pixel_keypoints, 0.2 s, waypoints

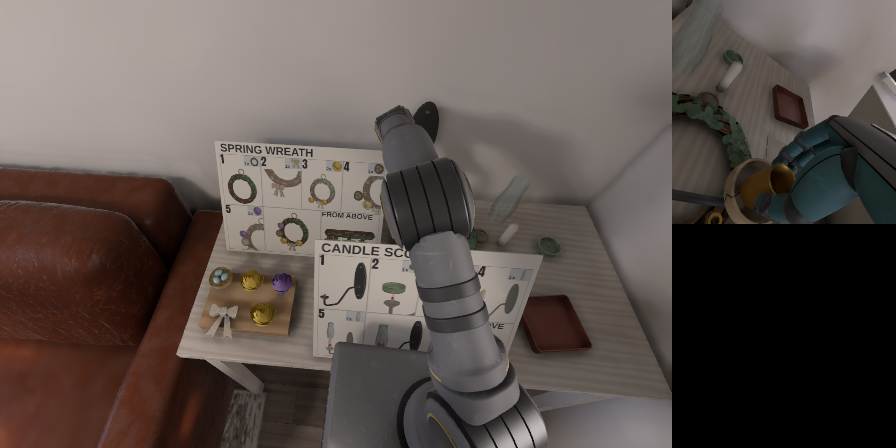R 208 -41 745, -1 57 82, 85 44 -30, 24, tips 13 19 104, 17 56 105, 3 55 105. Base. Camera 777, 0 -58 -82

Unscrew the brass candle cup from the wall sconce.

R601416500581472490594471509t500516496i500490497m501495499 B500500500
